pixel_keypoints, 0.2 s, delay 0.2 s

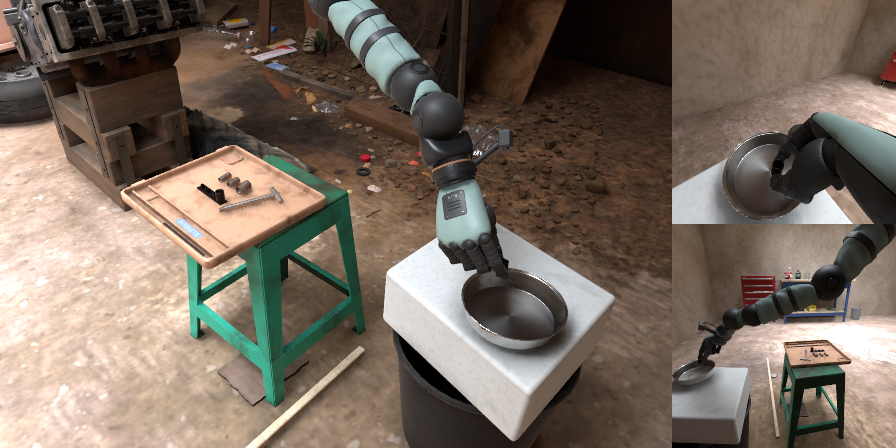R 236 64 793, 50 76 42, -25 59 -77, 5, tips 16 31 124, 21 57 126, 5 45 66, -12 42 59, -27 39 53. Base. Camera 996, 0 -80 -59

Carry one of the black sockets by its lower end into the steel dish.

R627496522658582517659595521t501506499i499494498m500499501r500500500l500500500 B500500500
